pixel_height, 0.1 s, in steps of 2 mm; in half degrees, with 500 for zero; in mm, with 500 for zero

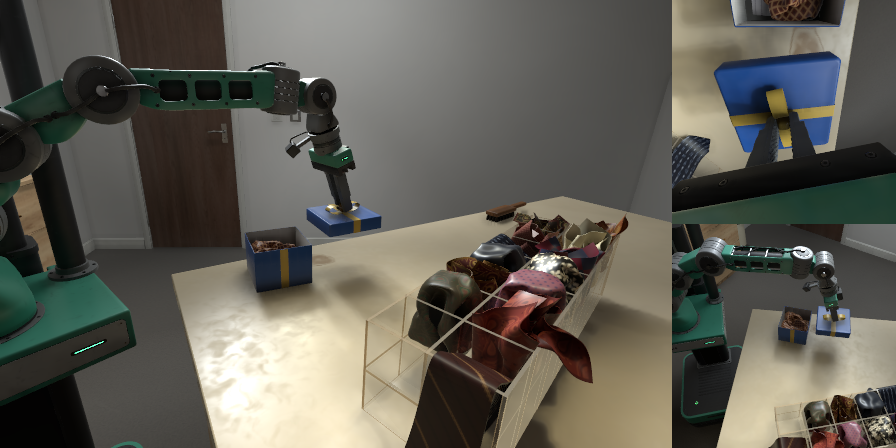R 22 255 844, 26 95 18, -57 0 82, 17. Camera 1321, 0 34 94, 100 -1 0

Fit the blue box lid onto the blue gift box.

R321203536499503501483
